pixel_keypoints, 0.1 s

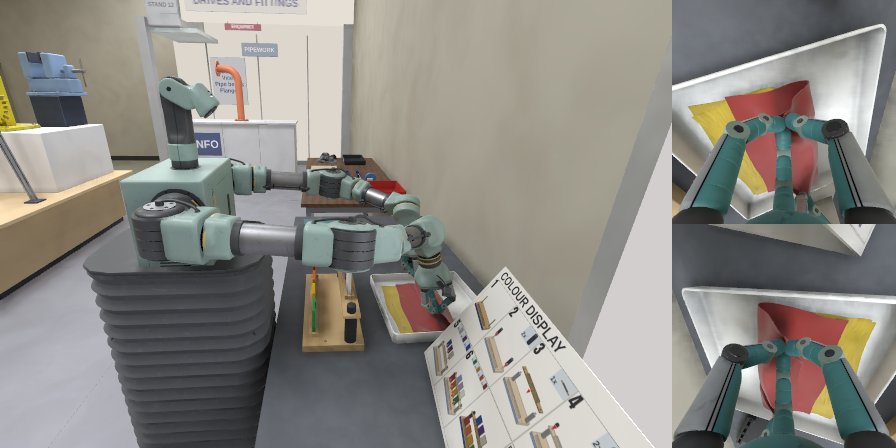R 283 235 910, 25 89 37, -89 6 44, 0, tips 0 -7 144, 5 5 144, -9 4 143. L 271 169 1079, 24 90 37, 90 -35 26, 3, tips 0 10 145, 4 -4 143, -11 -7 144. Base. Camera 617, 1 -93 -37

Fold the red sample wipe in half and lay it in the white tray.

R590577504599631503589630506t500514491i483487486m516492488 L573532504578578503574580505t500485492i484511488m519511488 B500500500
